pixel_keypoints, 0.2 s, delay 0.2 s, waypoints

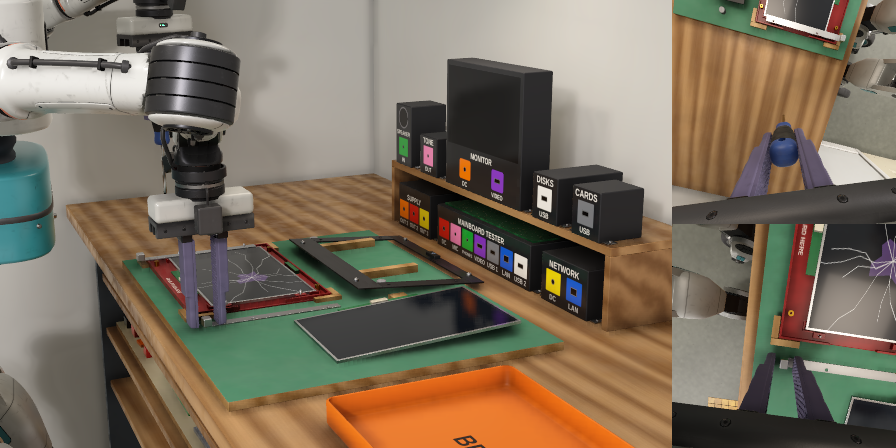R -172 121 1370, 1 97 26, 92 -11 37, 26. L -310 -197 1816, 1 97 25, -70 19 -69, 31. Base. Camera 489, -2 -97 -25

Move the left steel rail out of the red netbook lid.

R365490500351623499388616500 L321229500320332506329330494 B500500499
